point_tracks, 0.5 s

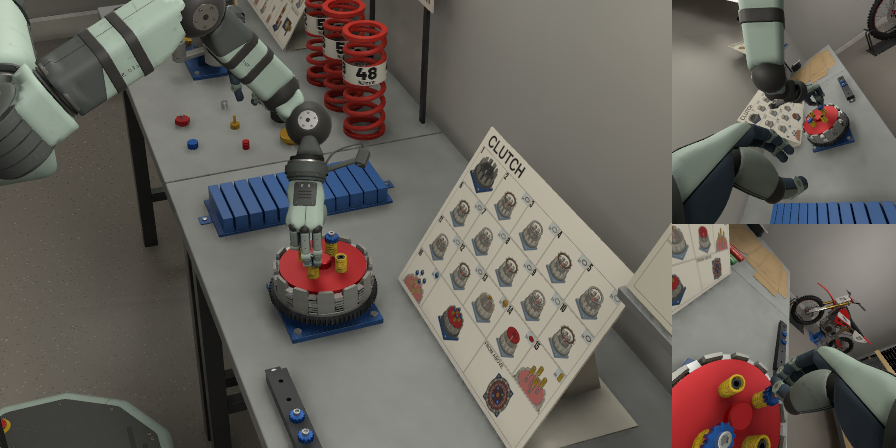R -34 50 1565, 1 86 51, -8 51 -86, 0, tips 20 44 98, 20 50 105, 5 48 104, -8 35 48. L -146 -214 1718, 5 94 34, -76 -19 63, 29, tips 13 -18 105, 20 -60 105, 5 -60 106, -8 -34 55. Base. Camera 1054, -1 -82 -57
0: (310.4, 186.6, 1.504)
1: (313.0, 252.3, 1.574)
2: (311.7, 259.3, 1.557)
3: (0.020, 0.044, 0.098)
4: (0.020, 0.050, 0.105)
5: (0.005, 0.048, 0.104)
6: (-0.008, 0.035, 0.048)
10: (242.1, 22.8, 1.677)
11: (237.4, 93.5, 1.733)
12: (258.1, 96.7, 1.702)
13: (0.013, -0.018, 0.105)
14: (0.020, -0.060, 0.105)
15: (0.005, -0.060, 0.106)
16: (-0.008, -0.034, 0.055)
base: (0.000, 0.000, 0.000)

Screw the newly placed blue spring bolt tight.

0: (310.6, 187.1, 1.508)
1: (314.1, 244.7, 1.597)
2: (310.4, 267.0, 1.544)
3: (0.008, 0.003, 0.104)
4: (0.020, 0.059, 0.105)
5: (0.006, 0.060, 0.105)
6: (-0.008, 0.034, 0.056)
10: (242.4, 22.8, 1.677)
11: (237.7, 93.5, 1.733)
12: (258.3, 96.7, 1.702)
